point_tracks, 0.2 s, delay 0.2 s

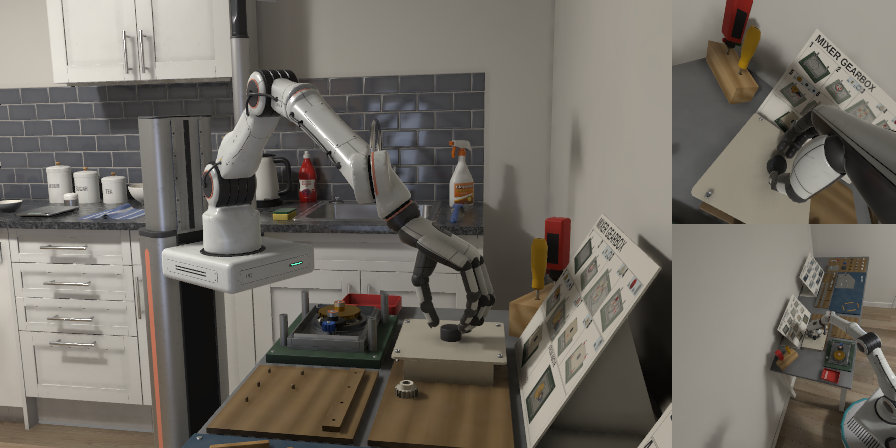R 206 169 1233, 3 99 17, 98 1 -21, 38, tips 22 37 176, 30 97 178, 6 97 179, -17 91 173, -39 94 155. Base. Camera 471, -2 -98 -17
0: (449.5, 251.4, 1.213)
1: (433.0, 316.0, 1.239)
2: (465.9, 317.2, 1.227)
3: (0.022, 0.037, 0.176)
4: (0.030, 0.097, 0.178)
5: (0.006, 0.097, 0.179)
6: (-0.017, 0.091, 0.173)
7: (-0.039, 0.094, 0.155)
base: (0.000, 0.000, 0.000)

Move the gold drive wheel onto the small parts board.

0: (449.7, 227.6, 1.206)
1: (425.5, 292.8, 1.235)
2: (473.6, 294.3, 1.217)
3: (0.021, 0.024, 0.176)
4: (0.030, 0.110, 0.178)
5: (0.006, 0.110, 0.178)
6: (-0.017, 0.109, 0.173)
7: (-0.039, 0.113, 0.155)
